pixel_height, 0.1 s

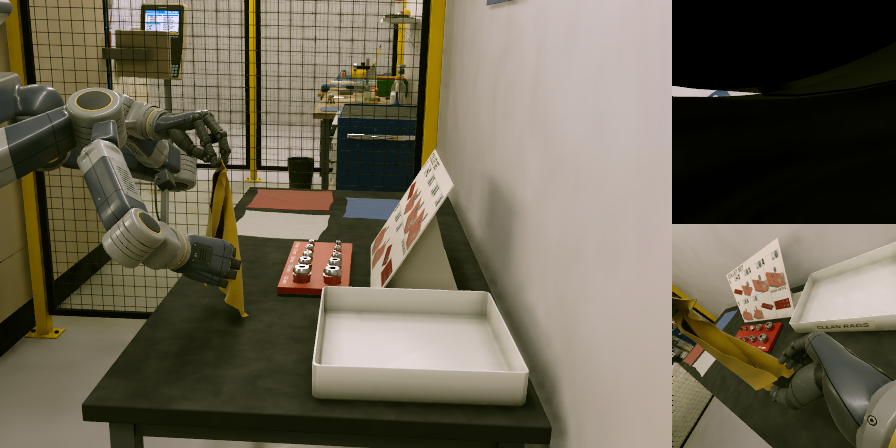R -218 396 1179, -21 42 88, 97 18 14, 36, tips 15 21 124, 21 73 126, 4 72 125, -12 73 122, -28 75 109. L -210 237 1251, 65 71 -28, -65 71 27, 0, tips 13 -46 122, 22 -43 123, 6 -54 126, -10 -43 56, -22 -42 51. Base. Camera 554, 1 27 96, 100 -2 0

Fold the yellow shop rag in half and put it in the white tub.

R207255157500500500499t500501500i500498500m500500500r500498500l500498500 L216159317t507469482i496513493m498521487r500500500l500500500 B500500500
